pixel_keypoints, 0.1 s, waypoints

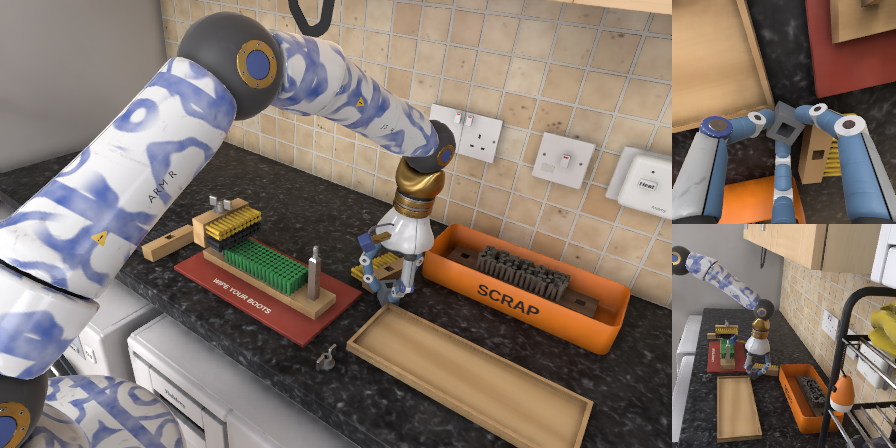R 91 106 794, -16 86 48, -20 -51 84, 27, tips 0 -19 145, 20 10 146, -21 10 147. Base. Camera 526, 6 -86 -51

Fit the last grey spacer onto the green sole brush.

R570494493556595502551578487t500508497i487494494m513495494 B500500499
